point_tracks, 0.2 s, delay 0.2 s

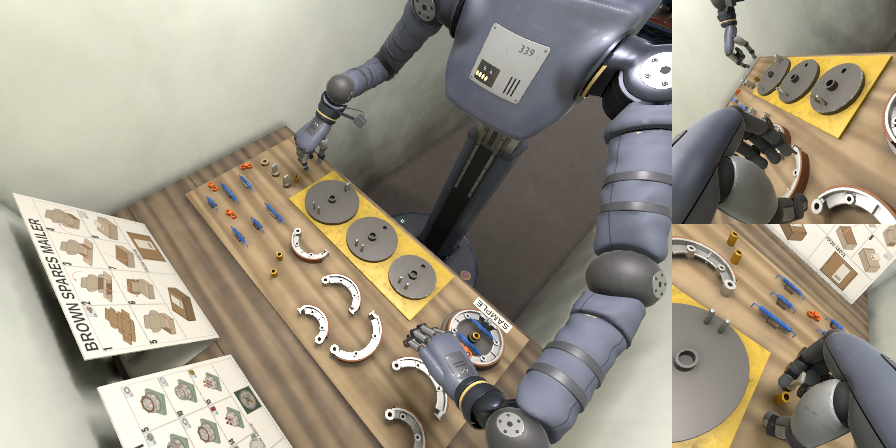R -67 -176 953, -4 55 84, -76 52 -38, 16, tips 15 26 124, 15 69 125, 6 43 74, -10 40 66, -21 39 59. L 180 254 627, -20 39 90, 24 91 -34, 40, tips 15 -19 124, 21 -74 126, 4 -74 125, -12 -75 122, -27 -77 109. Base. Camera 800, 3 -55 -83
0: (311.5, 131.2, 0.852)
1: (317.0, 160.4, 0.959)
2: (307.4, 165.9, 0.946)
3: (0.015, 0.026, 0.124)
4: (0.015, 0.069, 0.125)
5: (0.006, 0.043, 0.074)
6: (-0.010, 0.040, 0.066)
7: (-0.021, 0.039, 0.059)
10: (462.4, 352.4, 0.519)
11: (433.1, 370.9, 0.617)
12: (422.8, 338.4, 0.637)
13: (0.015, -0.019, 0.124)
14: (0.021, -0.074, 0.126)
15: (0.004, -0.074, 0.125)
16: (-0.012, -0.075, 0.122)
17: (-0.027, -0.077, 0.109)
base: (0.000, 0.000, 0.000)

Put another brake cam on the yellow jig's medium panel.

0: (277.5, 121.7, 0.869)
1: (286.7, 151.4, 0.976)
2: (277.0, 156.8, 0.963)
7: (-0.021, 0.039, 0.060)
10: (462.5, 352.4, 0.519)
11: (433.3, 371.0, 0.617)
12: (422.9, 338.3, 0.638)
13: (0.015, -0.019, 0.125)
16: (-0.012, -0.074, 0.122)
17: (-0.027, -0.077, 0.110)
